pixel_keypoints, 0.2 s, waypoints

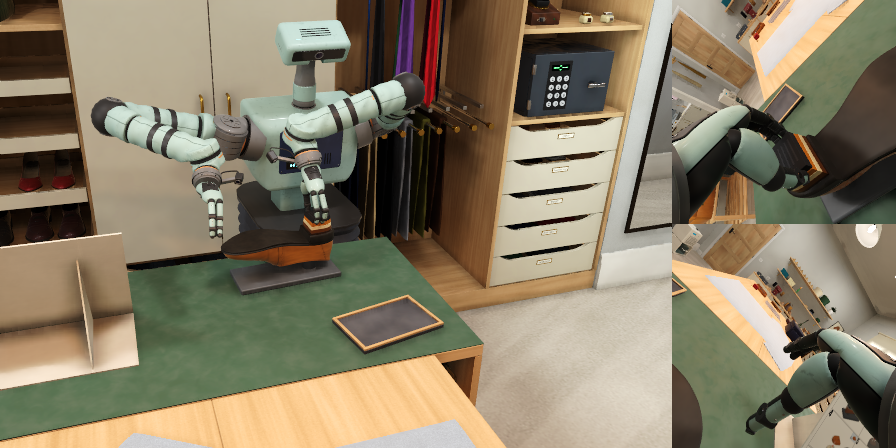R -259 19 1397, 3 100 -1, 24 -1 -97, 81, tips 13 -10 103, 18 88 105, 3 90 105. L -54 -22 1542, -1 91 42, -44 -38 82, 46, tips 12 -11 105, 17 -69 105, 3 -70 106. Base. Camera 785, 2 -91 -42

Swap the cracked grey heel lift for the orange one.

R378428500t500500500i500501500m500500500 L476413500470475501483492498t500500500i500498500m500498500
